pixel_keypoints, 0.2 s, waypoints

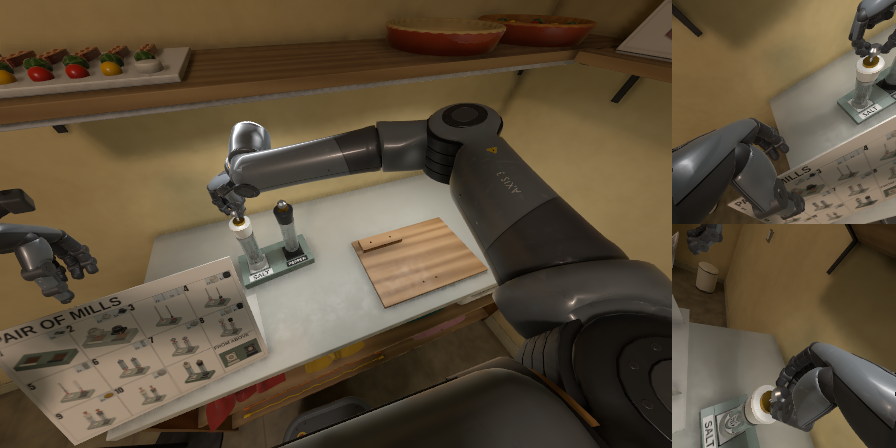R -264 -35 584, 0 67 74, -91 -30 27, 18, tips 17 29 124, 25 65 124, 6 63 124, -14 43 56. L -448 97 383, 18 86 48, 50 34 -80, 59, tips 17 -9 124, 27 -85 125, 6 -85 125, -16 -85 121. Base. Head -16 47. Camera 683, 0 -68 -73

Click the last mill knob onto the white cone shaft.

R382422508402482509396478502t502507498i499493498m500499500r500500500 L179492500227605494249564505t500500500i500500500m500500500r500500500 B500500500
